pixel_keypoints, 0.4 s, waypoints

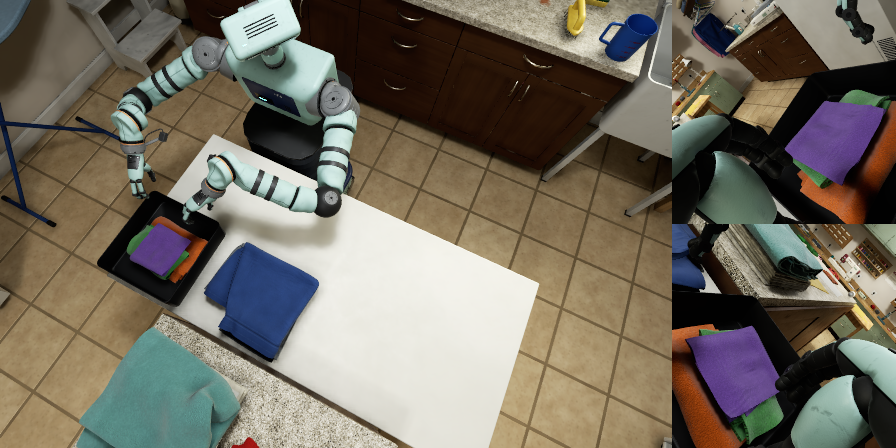R -567 -112 1152, 2 51 86, -13 85 -50, 50, tips 13 8 104, 18 71 105, 3 71 105. L -401 -32 1118, -17 42 89, 77 -52 38, 49, tips 13 -8 104, 18 -71 105, 3 -70 105. Base. Camera 2014, 1 -37 -93

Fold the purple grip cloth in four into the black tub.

R300376510322402511313432508t500500500i500500500m500500500 L378434505394456506371474504t500500500i500500500m500500500 B499500500
